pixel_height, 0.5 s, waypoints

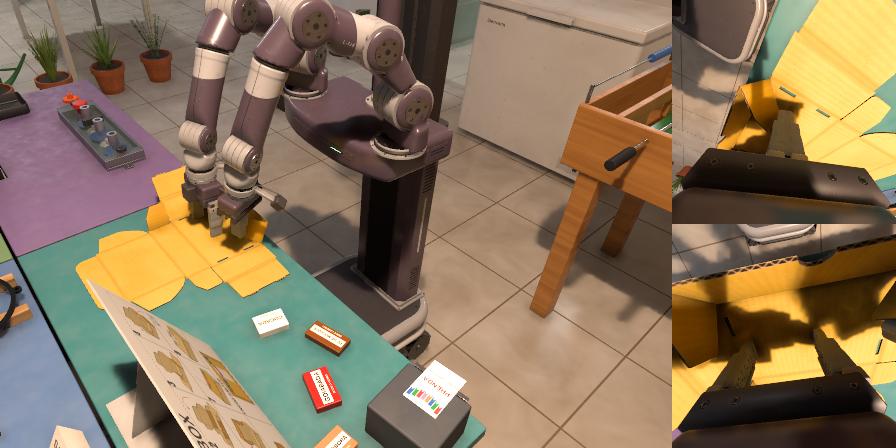R -295 750 971, -4 100 -4, 64 0 -77, 80. L -206 718 901, -15 98 16, -50 6 -86, 0. Base. Camera 765, 1 61 79, 100 -2 0

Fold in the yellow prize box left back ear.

R206224005500500501501 L228242045502457492550 B500500500
